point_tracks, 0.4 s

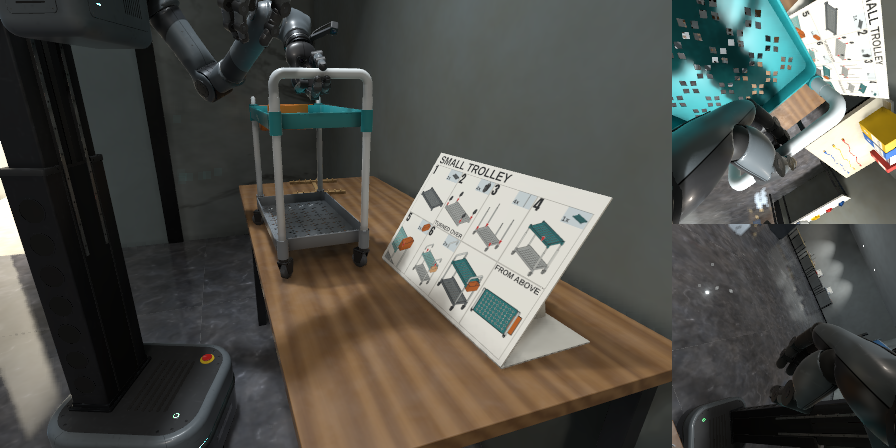R -128 -297 572, -30 83 47, -70 14 -70, 25, tips 17 26 123, 25 68 124, 6 68 124, -13 41 67. L -27 -293 717, 29 34 -89, -1 -93 -36, 7, tips 17 -33 123, 24 -57 123, 6 -57 123, -14 -43 57. Base. Camera 413, 0 -94 -35
0: (269.5, -58.6, 0.516)
1: (264.9, 36.1, 0.588)
2: (239.9, 29.6, 0.556)
3: (0.017, 0.026, 0.123)
4: (0.025, 0.068, 0.124)
5: (0.006, 0.068, 0.124)
6: (-0.013, 0.041, 0.067)
10: (307.7, 74.5, 0.824)
11: (321.3, 65.8, 0.712)
12: (321.6, 80.7, 0.722)
13: (0.017, -0.033, 0.123)
14: (0.024, -0.057, 0.123)
15: (0.006, -0.057, 0.123)
16: (-0.014, -0.043, 0.057)
base: (0.000, 0.000, 0.000)

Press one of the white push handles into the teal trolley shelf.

0: (270.6, -58.2, 0.516)
1: (265.6, 36.3, 0.588)
2: (240.8, 29.9, 0.556)
3: (0.017, 0.027, 0.123)
4: (0.025, 0.067, 0.124)
10: (307.5, 77.6, 0.829)
11: (321.0, 72.5, 0.719)
12: (321.1, 83.4, 0.727)
13: (0.023, -0.069, 0.106)
14: (0.024, -0.042, 0.118)
15: (0.006, -0.044, 0.117)
16: (-0.013, -0.043, 0.056)
